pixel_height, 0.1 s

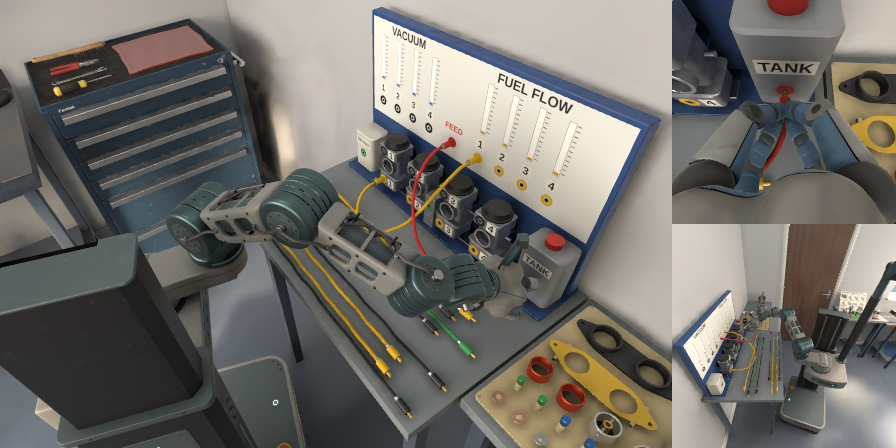R 313 725 541, 62 66 43, 3 53 -85, 4, tips 0 -8 160, 11 0 160, 0 16 158, -15 0 158. Base. Camera 800, -5 70 72, 100 7 0

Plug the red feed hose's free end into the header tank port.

R519284075500500500496t500510495i487500494m500491496r509500496 B500500500
